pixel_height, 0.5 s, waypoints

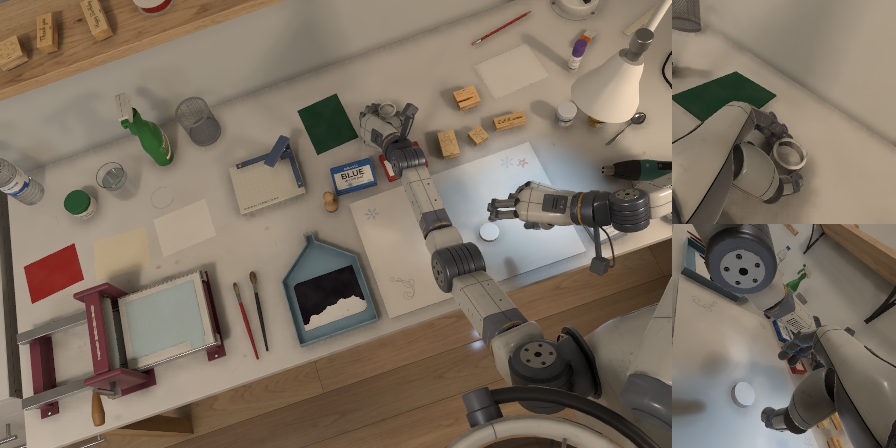R 198 1064 419, -35 91 21, -90 -39 21, 61, tips 15 9 124, 23 85 125, 6 85 125, -10 40 66, -21 39 59. L -42 1150 744, 27 59 76, 94 0 -33, 37, tips 16 -20 125, 23 -72 126, 6 -73 125, -10 -42 59, -22 -40 53. Camera 1171, -13 92 37, 99 14 0

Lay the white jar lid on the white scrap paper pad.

R511219107500500500499t500500500i501500501m500500500r500500499l499500500 L386113018499500500522t499511500i500489500m499487500r500501506l500501507
